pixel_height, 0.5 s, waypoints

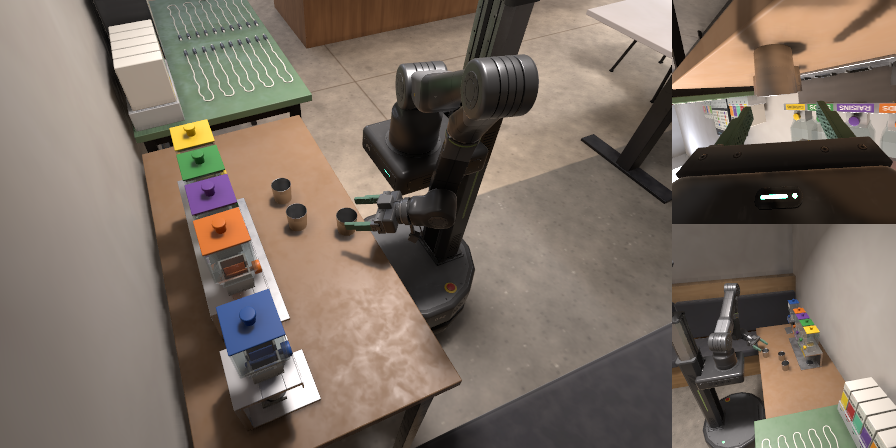R 37 828 749, -91 33 27, -29 -2 -96, 84. Base. Camera 912, -1 76 65, 100 1 0

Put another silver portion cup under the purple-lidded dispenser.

R356211076500501500500 B500500500
